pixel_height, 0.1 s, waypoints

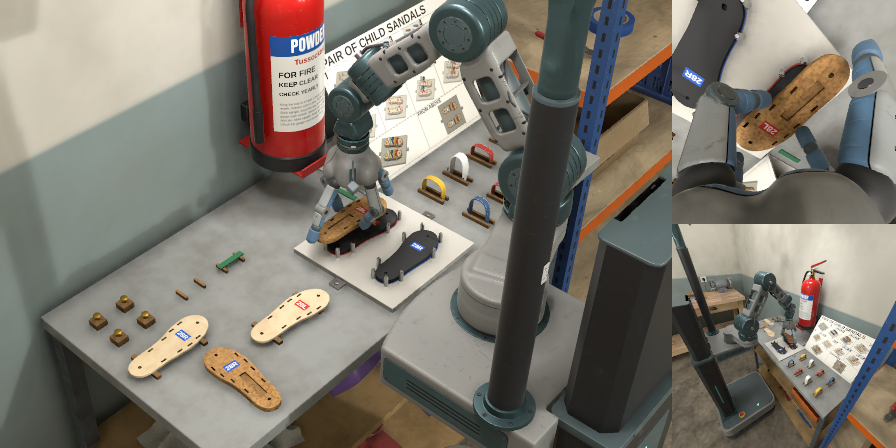R 33 1190 1485, 0 100 1, -70 -1 71, 51, tips 0 -34 157, 103 0 153, 0 36 157, -102 0 153. Base. Camera 1263, 0 63 77, 100 0 0

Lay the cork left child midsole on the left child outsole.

R363211061500500500485t500505499i500500500m500492498r500500500 B500500500
